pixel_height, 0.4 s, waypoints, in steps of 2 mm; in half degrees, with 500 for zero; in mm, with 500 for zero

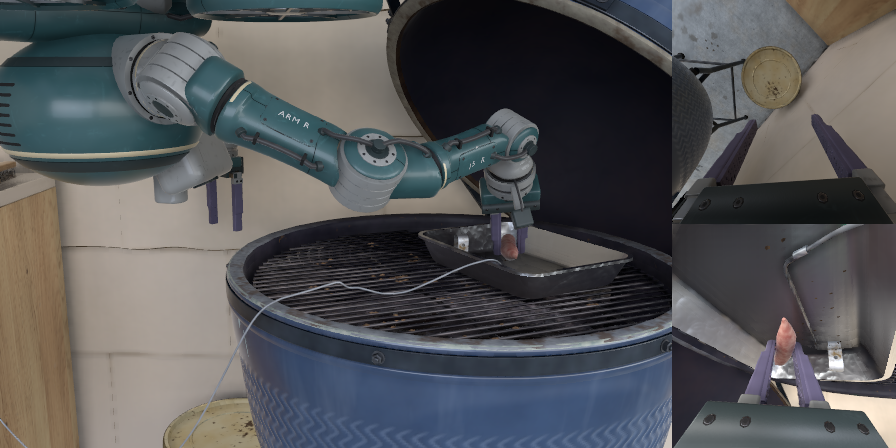R 270 274 1051, 18 81 57, -98 11 14, 24. L -232 316 1413, 0 100 0, -67 0 74, 80. Camera 1142, 0 22 98, 100 0 0

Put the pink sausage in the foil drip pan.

R508250430499501499514 L224221413
